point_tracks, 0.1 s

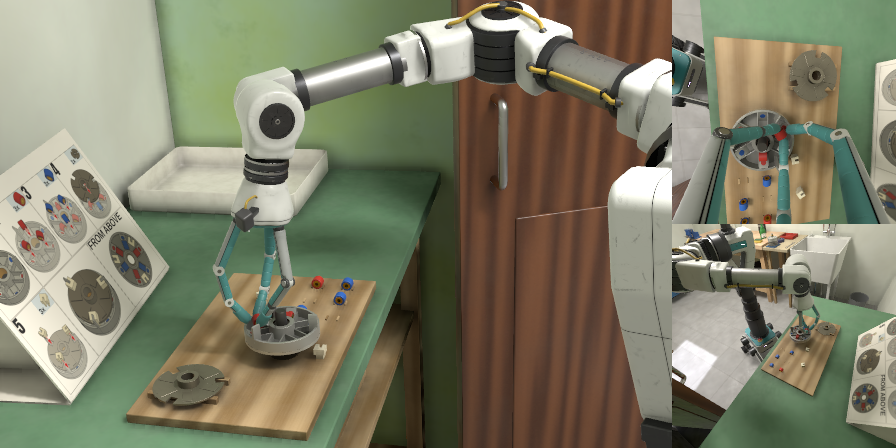R -115 129 1329, -10 94 34, -72 -30 62, 13, tips 0 -13 199, 9 5 198, -12 7 199. Base. Camera 722, -6 -92 -40
0: (259.7, 234.9, 1.289)
1: (261.2, 318.6, 1.319)
2: (245.7, 310.2, 1.339)
3: (0.000, -0.013, 0.199)
4: (0.009, 0.005, 0.198)
5: (-0.012, 0.007, 0.199)
base: (0.000, 0.000, 0.000)

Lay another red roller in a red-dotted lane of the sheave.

0: (260.8, 243.6, 1.294)
1: (261.5, 326.3, 1.325)
2: (247.5, 318.7, 1.344)
3: (0.000, -0.011, 0.199)
4: (0.009, 0.005, 0.199)
5: (-0.010, 0.004, 0.198)
